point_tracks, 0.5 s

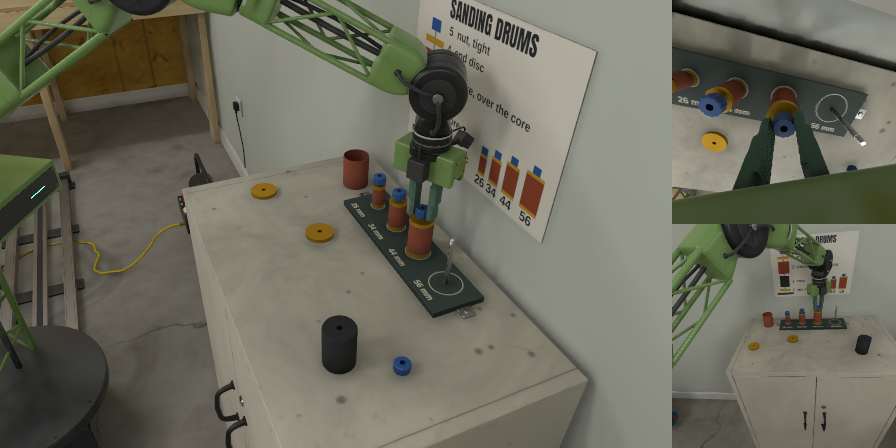R 153 -15 979, -1 81 59, 78 38 -51, 25. Base. Camera 656, 1 -81 -59
0: (428.8, 155.0, 0.908)
1: (410.7, 210.0, 0.990)
2: (432.4, 219.4, 0.967)
base: (0.000, 0.000, 0.000)

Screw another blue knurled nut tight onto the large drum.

0: (428.9, 155.0, 0.908)
1: (404.9, 211.4, 0.986)
2: (438.5, 217.7, 0.971)
